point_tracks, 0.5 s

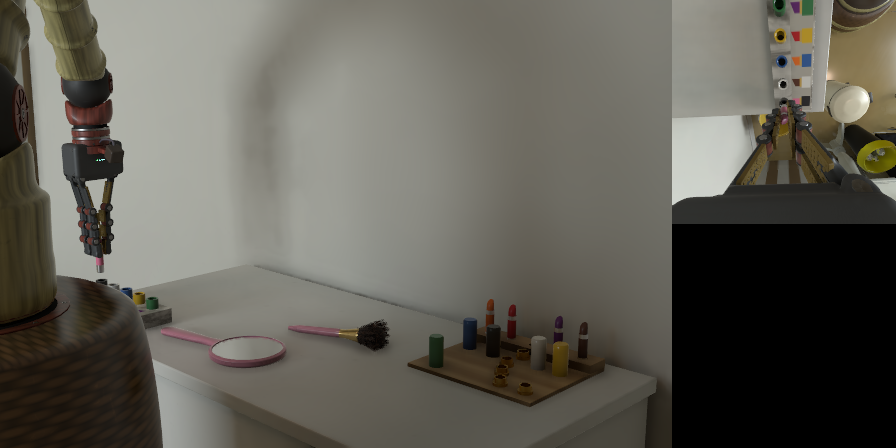R -412 35 1636, 2 98 20, -73 15 -67, 11. Base. Camera 477, -1 -98 -21
0: (93.1, 175.1, 1.612)
1: (106.1, 241.8, 1.646)
2: (90.3, 244.8, 1.625)
base: (0.000, 0.000, 0.000)

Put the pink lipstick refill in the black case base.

0: (93.8, 179.2, 1.613)
1: (105.5, 245.9, 1.647)
2: (91.6, 248.5, 1.629)
